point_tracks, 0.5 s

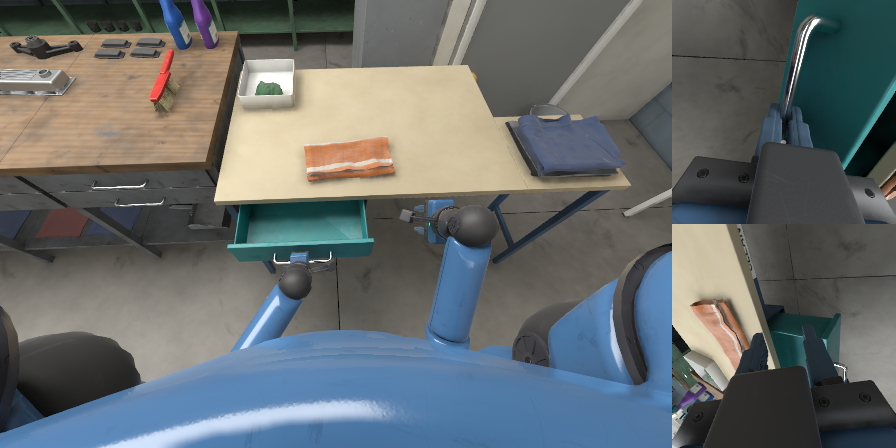R 220 -13 688, -9 -8 99, 3 100 8, 42. L -104 120 849, -3 -10 99, -4 -99 -10, 11. Base. Camera 1511, 0 -48 -88
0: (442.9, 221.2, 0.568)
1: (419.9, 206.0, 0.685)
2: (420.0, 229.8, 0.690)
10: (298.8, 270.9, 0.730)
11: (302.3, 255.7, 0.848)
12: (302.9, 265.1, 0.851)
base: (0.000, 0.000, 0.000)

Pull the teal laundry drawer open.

0: (443.2, 221.4, 0.568)
1: (420.1, 206.2, 0.684)
2: (420.2, 230.0, 0.689)
10: (298.7, 274.5, 0.726)
11: (302.7, 261.6, 0.845)
12: (302.9, 267.9, 0.846)
